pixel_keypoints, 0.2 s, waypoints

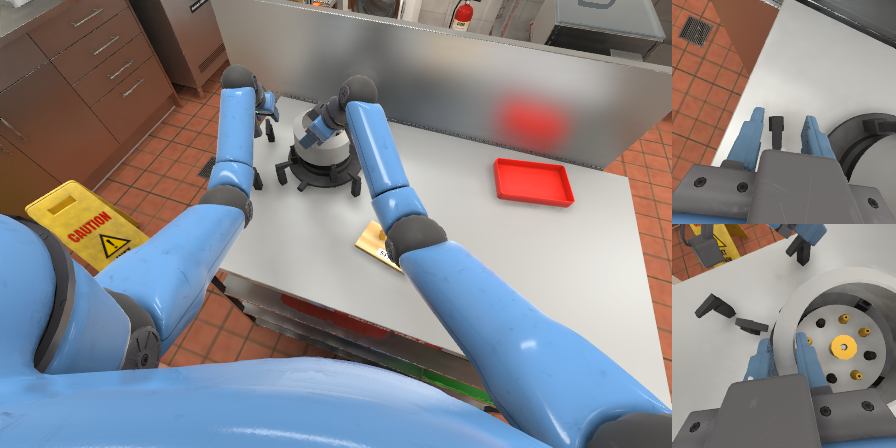R -71 -225 785, -52 15 84, 51 -73 45, 27. L -208 -328 902, 6 -2 100, 99 9 -6, 44. Base. Camera 1606, 0 -51 -86

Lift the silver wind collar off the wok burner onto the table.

R496327463468366471477352466 L416305480442335479423330485 B500500500
